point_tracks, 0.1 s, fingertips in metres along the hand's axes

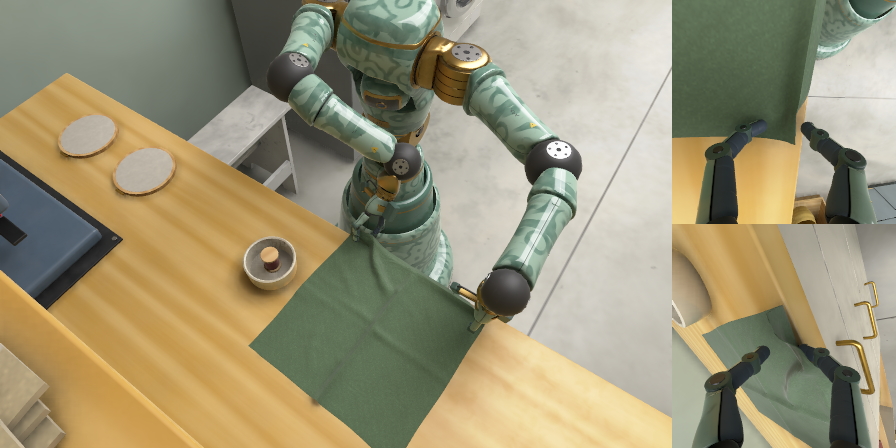R 52 27 973, -38 80 46, 76 0 65, 22, tips 0 -17 96, 0 16 96. L 248 160 872, 4 36 93, 57 -78 28, 26, tips 0 19 96, 0 -19 97. Camera 845, -5 -56 -83
0: (388.7, 185.1, 0.918)
1: (354.0, 237.0, 0.960)
2: (369.6, 236.5, 0.986)
3 thumb: (0.000, -0.017, 0.096)
4 index: (0.000, 0.016, 0.096)
10: (494.7, 299.6, 0.760)
11: (483.7, 303.8, 0.878)
12: (470.7, 325.9, 0.866)
13 thumb: (0.000, 0.019, 0.096)
14 index: (0.000, -0.019, 0.097)

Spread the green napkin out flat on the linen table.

0: (392.3, 176.9, 0.924)
1: (356.7, 228.3, 0.967)
2: (374.4, 228.1, 0.996)
3 thumb: (0.000, -0.019, 0.096)
4 index: (0.000, 0.019, 0.096)
10: (497.2, 295.6, 0.755)
11: (485.8, 300.4, 0.873)
12: (472.7, 322.7, 0.860)
